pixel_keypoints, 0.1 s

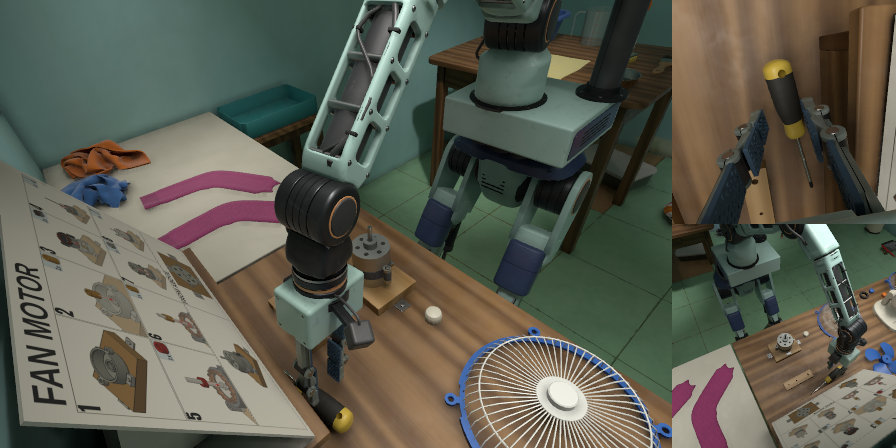R -18 218 544, 0 84 54, -68 40 -62, 39. Base. Camera 1338, -10 -77 -63

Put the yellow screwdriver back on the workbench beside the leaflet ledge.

R483600449500678457470718455
